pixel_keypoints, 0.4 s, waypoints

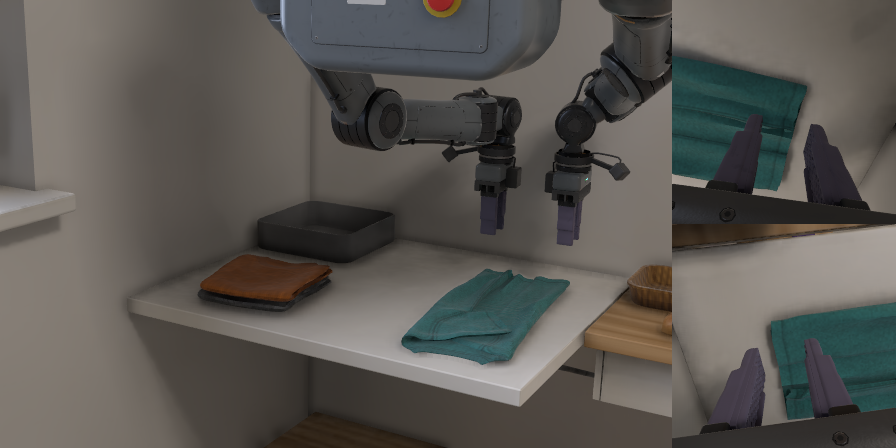R 423 21 1878, -1 97 26, -44 23 -87, 36. L 294 2 1937, -2 97 26, 44 -23 87, 37. Base. Camera 603, 1 -97 -26

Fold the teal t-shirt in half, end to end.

R723491513722577513715590513 L654476511655561511645573511 B500500500
